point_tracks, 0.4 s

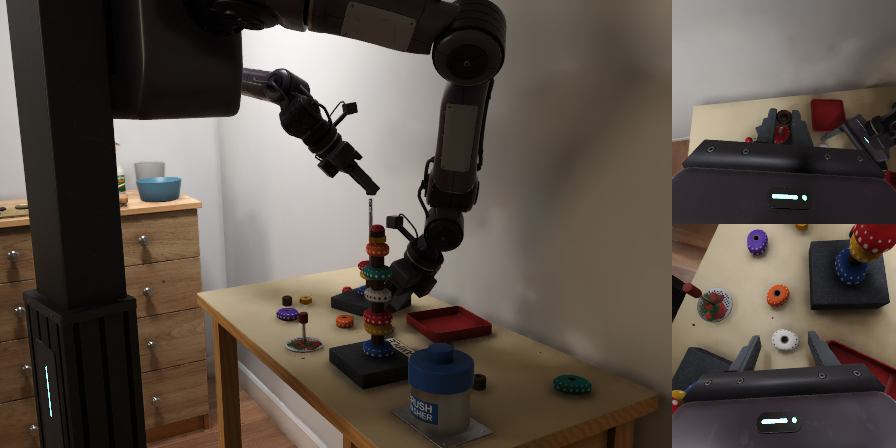R 96 160 1231, -44 74 51, 62 -16 77, 68. L 72 -78 1354, 68 65 34, 30 18 -94, 20. Base. Camera 1214, -2 -98 -20
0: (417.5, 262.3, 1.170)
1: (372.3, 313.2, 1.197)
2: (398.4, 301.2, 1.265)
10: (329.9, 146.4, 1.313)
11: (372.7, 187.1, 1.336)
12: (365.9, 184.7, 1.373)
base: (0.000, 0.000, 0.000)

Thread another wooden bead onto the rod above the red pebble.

10: (329.9, 151.1, 1.315)
11: (370.8, 191.0, 1.347)
12: (367.5, 189.7, 1.366)
